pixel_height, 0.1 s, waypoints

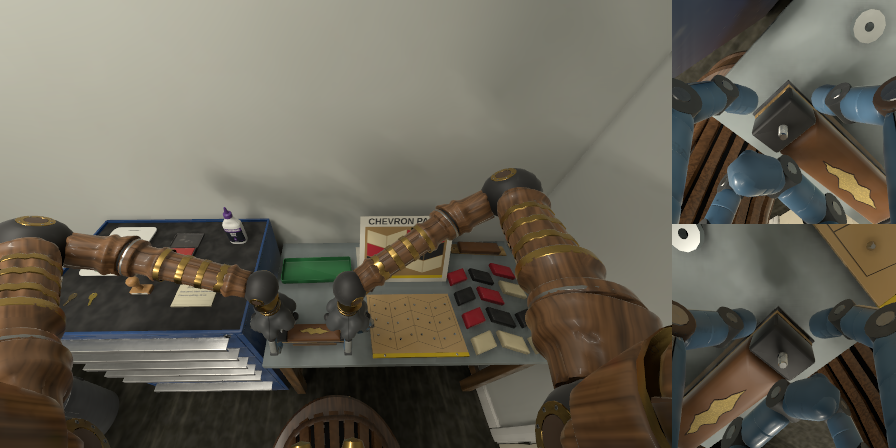R 33 808 278, 0 100 0, 2 0 -100, 69, tips 0 -45 179, 42 0 179, 0 44 179, 26 0 114. L -177 803 277, 0 100 0, -1 0 100, 70, tips 0 45 179, 42 0 179, 0 -45 179, 26 0 114. Base. Camera 886, 0 73 68, 100 0 0

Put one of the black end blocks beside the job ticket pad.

R345330066500500500499t500500500i500500500m500500500r500500500 L281331068500499500499t500500500i500500500m500500500r500500500 B500500500
